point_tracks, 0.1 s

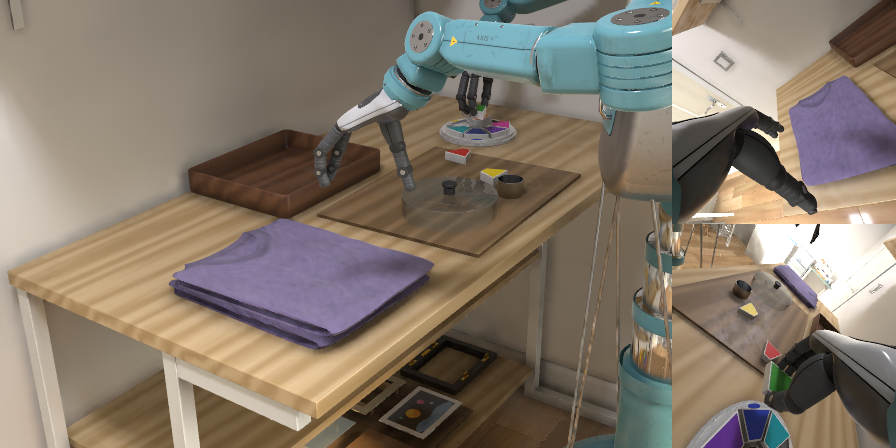R 308 -256 2036, 5 92 40, -63 33 -70, 36, tips 15 20 124, 21 71 125, 4 71 125. L 44 -62 1286, 4 91 40, 94 10 -32, 96, tips 15 12 123, 21 -106 124, 4 -106 125. Base. Camera 698, -4 -91 -40
0: (477.5, 50.6, 1.988)
1: (483.3, 102.1, 2.055)
2: (469.9, 108.4, 2.016)
3: (0.015, 0.020, 0.124)
4: (0.021, 0.071, 0.125)
5: (0.004, 0.071, 0.125)
10: (364.8, 93.3, 1.237)
11: (407.7, 181.8, 1.267)
12: (327.2, 174.4, 1.304)
13: (0.015, 0.012, 0.123)
14: (0.021, -0.106, 0.124)
15: (0.004, -0.106, 0.125)
base: (0.000, 0.000, 0.000)

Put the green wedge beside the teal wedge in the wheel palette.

0: (470.4, 47.2, 2.021)
1: (476.6, 99.4, 2.078)
2: (462.0, 102.6, 2.060)
3: (0.016, 0.037, 0.121)
4: (0.020, 0.061, 0.123)
5: (0.004, 0.065, 0.123)
10: (364.8, 93.2, 1.237)
11: (407.7, 181.8, 1.267)
12: (327.2, 174.3, 1.304)
